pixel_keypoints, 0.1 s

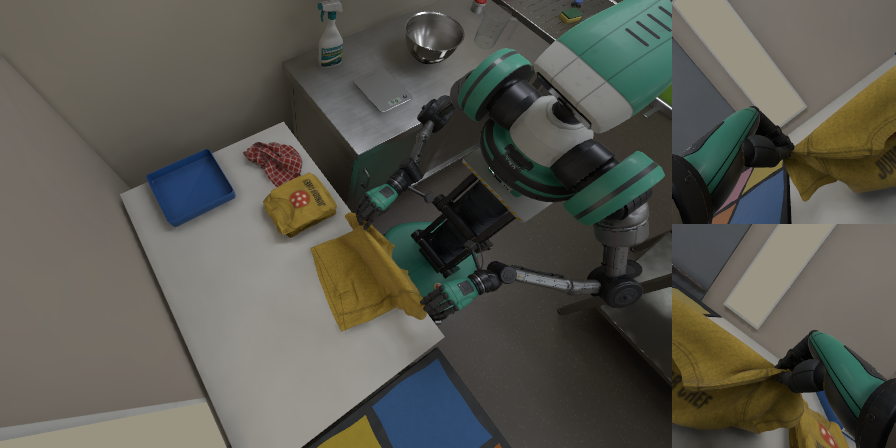R 94 2 1027, -52 73 45, -50 17 -85, 0, tips 12 42 125, 21 51 126, 1 51 126, -13 47 122, -28 49 109. L 255 224 930, -64 55 53, 65 3 76, 0, tips 11 -43 124, 21 -48 125, 2 -50 126, -12 -47 122, -27 -49 110. Base. Camera 1916, 5 -43 -90

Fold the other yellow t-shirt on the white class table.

R552455500531497500528499500t507534482i497478490m503489494r500501500 L625586500591614500588616499t508467483i498518491m503510495r500500500l500500500 B499500500
